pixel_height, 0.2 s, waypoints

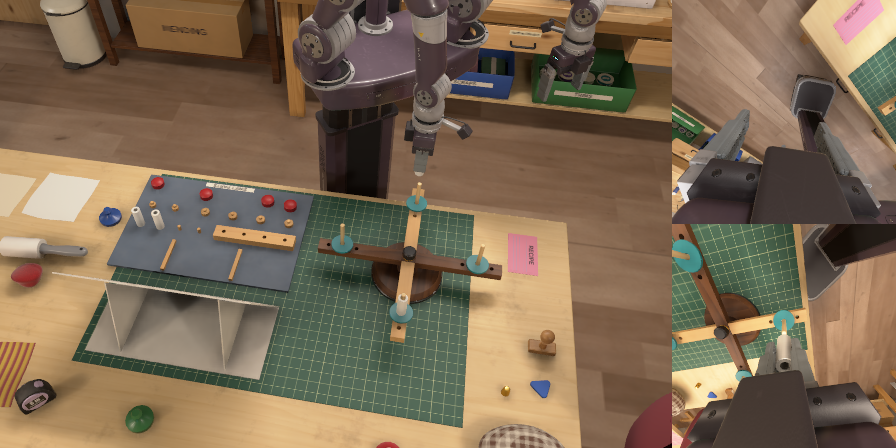R 197 1073 1041, -1 100 0, 19 0 98, 21. L 552 998 1223, 0 100 0, -91 0 -42, 94. Base. Camera 1311, -1 78 62, 100 1 0

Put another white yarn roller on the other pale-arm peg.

R420164233500500500479 L559088313 B500500500
